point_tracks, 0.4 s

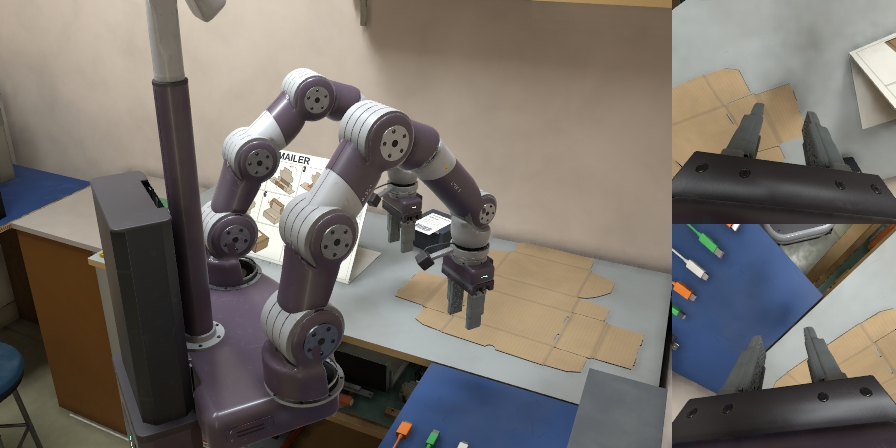R 242 170 1258, 1 90 44, -44 -39 81, 47. L 150 41 1557, 1 90 44, -44 -39 81, 47. Camera 874, -1 -90 -44
0: (467.6, 257.5, 1.206)
1: (473.8, 322.2, 1.231)
2: (452.6, 304.6, 1.285)
10: (401.2, 193.6, 1.505)
11: (391.9, 234.9, 1.584)
12: (406.9, 246.7, 1.530)

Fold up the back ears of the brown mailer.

0: (492.9, 270.9, 1.269)
1: (495.6, 328.5, 1.305)
2: (481.7, 317.1, 1.341)
10: (421.9, 211.9, 1.526)
11: (414.8, 253.8, 1.596)
12: (424.6, 261.7, 1.562)
